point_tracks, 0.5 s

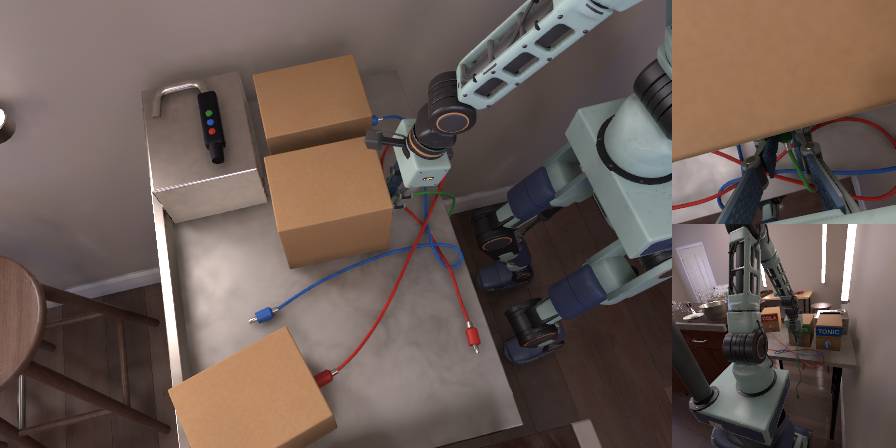R 102 -48 1047, -22 43 88, -20 -90 39, 19. Base. Camera 1853, -4 -43 -90
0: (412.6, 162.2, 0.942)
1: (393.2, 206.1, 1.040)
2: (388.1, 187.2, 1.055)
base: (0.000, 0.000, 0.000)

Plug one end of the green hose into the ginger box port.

0: (414.2, 162.8, 0.941)
1: (393.4, 202.3, 1.042)
2: (390.7, 192.5, 1.050)
